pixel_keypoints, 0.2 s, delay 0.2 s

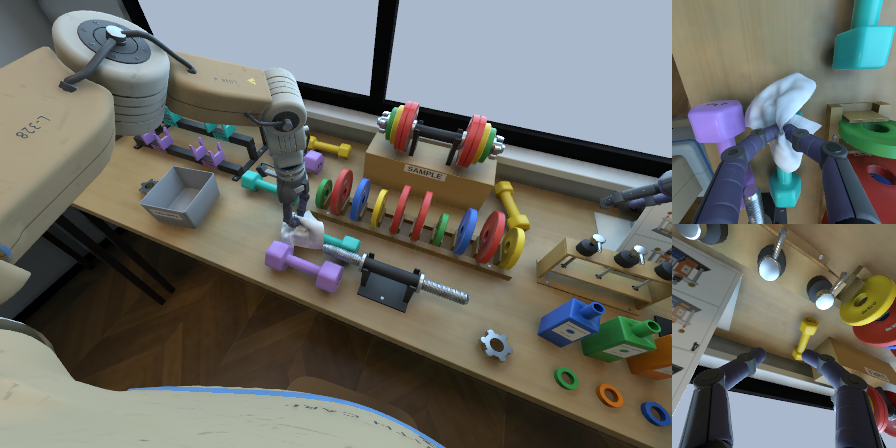R 552 -38 534, -1 24 97, -100 3 -2, 41, tips 0 -29 146, 0 29 147. L -92 -14 679, 0 62 79, 41 -72 57, 0, tips 0 6 146, 0 -10 147. Base. Head 18 52. Camera 597, 0 -62 -79

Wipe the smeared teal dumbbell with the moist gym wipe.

R860432501802468501768469501t500499500i500500500 L463442498470491498466499498t500468478i500546464 B500500500
